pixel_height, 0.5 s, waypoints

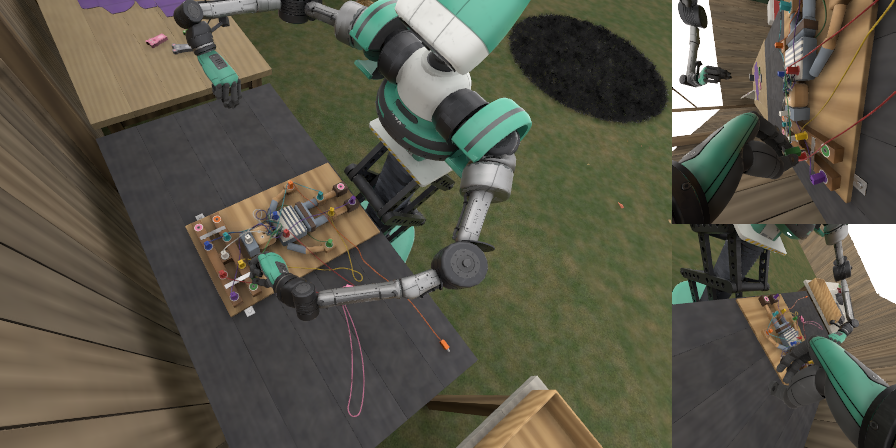R -233 704 749, -11 98 -17, 83 0 -56, 11, tips 22 31 124, 21 63 126, 5 50 120, -9 33 67, -20 34 60. L -113 827 271, -71 71 -3, 4 1 -100, 1, tips 22 -36 125, 20 -60 127, 5 -44 116, -9 -33 67, -20 -34 60. Base. Camera 928, 11 88 46, 99 -12 0

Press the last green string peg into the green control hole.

R227101224500500500501t500500500i500500500m500500500r500500500l501500500 L240272094500500500499t500493498i500507498m500500500r500500501l501500500
